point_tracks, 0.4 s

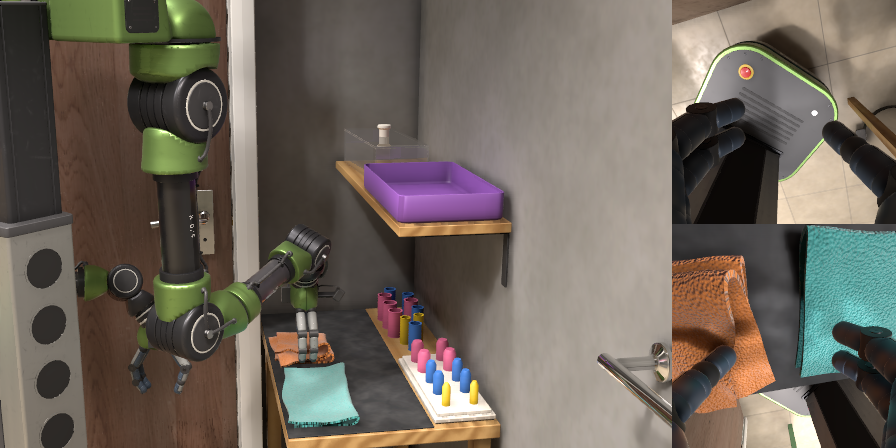R -65 261 1816, 2 99 11, 17 10 -98, 69, tips 0 -44 146, 12 42 147, -12 43 147. L -369 341 1837, 0 97 24, 98 5 -18, 56, tips 0 37 145, 12 -36 147, -12 -36 146. Base. Camera 1480, 0 -97 -24
0: (302.6, 291.2, 1.803)
1: (301.1, 342.8, 1.859)
2: (306.7, 353.2, 1.772)
3: (0.000, -0.044, 0.146)
4: (0.012, 0.042, 0.147)
5: (-0.012, 0.043, 0.147)
10: (157.7, 331.2, 1.808)
11: (177.4, 386.0, 1.831)
12: (143.5, 383.1, 1.844)
13: (0.000, 0.037, 0.145)
14: (0.012, -0.036, 0.147)
15: (-0.012, -0.036, 0.146)
base: (0.000, 0.000, 0.000)

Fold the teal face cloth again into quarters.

0: (303.3, 291.3, 1.797)
1: (302.0, 343.2, 1.853)
2: (307.2, 353.4, 1.767)
5: (-0.012, 0.042, 0.147)
10: (157.6, 331.2, 1.808)
11: (177.3, 385.9, 1.831)
12: (143.5, 383.1, 1.844)
